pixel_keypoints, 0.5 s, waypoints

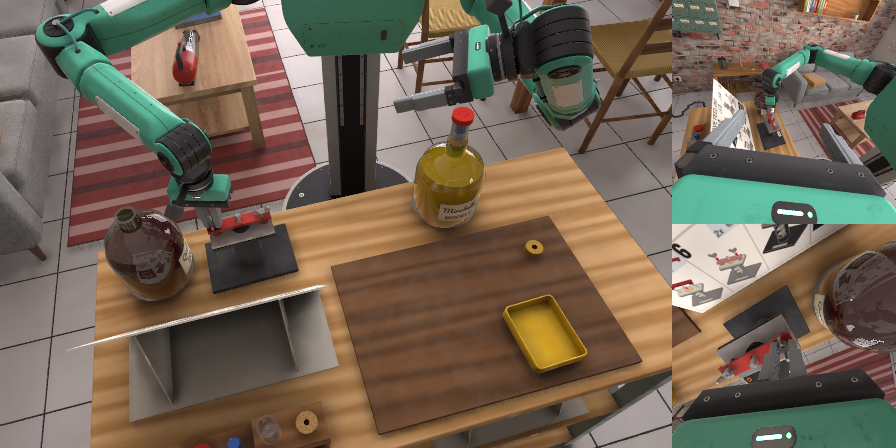R -257 -6 1012, 3 60 80, -100 -2 5, 14. L 106 -215 721, -91 11 41, 18 -78 60, 110. Base. Camera 975, -4 -59 -81

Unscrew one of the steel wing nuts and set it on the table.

R361437500379489506374500494 L653253500574245500565324500 B500500500
